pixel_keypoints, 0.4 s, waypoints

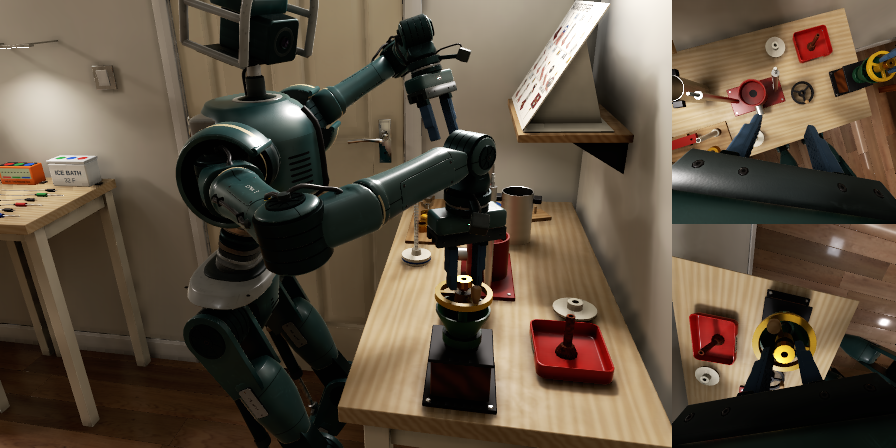R 206 89 860, 6 92 39, -98 13 -17, 31. L 225 -193 1120, 31 94 14, -68 32 -66, 60. Base. Camera 633, -6 -92 -38

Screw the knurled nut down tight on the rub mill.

R629477500630570519622591481 L590277500595367500616355499 B500500500
